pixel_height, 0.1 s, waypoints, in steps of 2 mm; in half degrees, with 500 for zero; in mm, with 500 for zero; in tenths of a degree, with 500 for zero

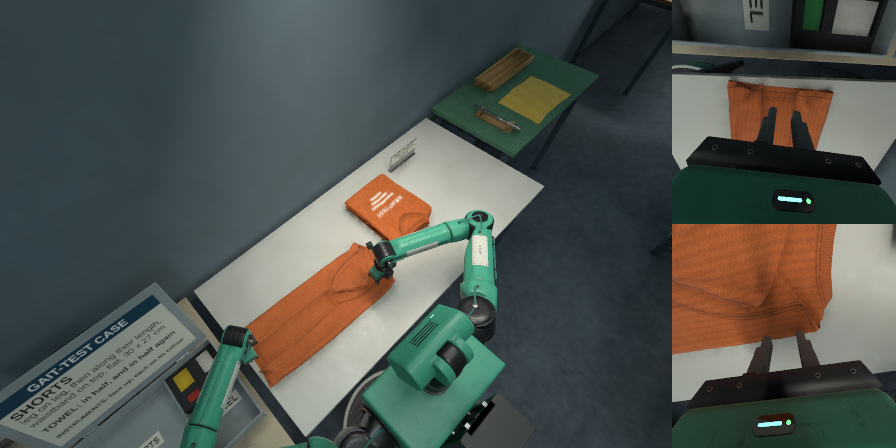R 131 1354 649, 1 100 0, 74 -1 67, 36. L -364 1296 346, -7 99 7, -59 -10 80, 22. Base. Camera 2240, -3 82 56, 100 4 0

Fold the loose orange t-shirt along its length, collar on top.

R369282456500500500500 L247351472502500501500 B501500500
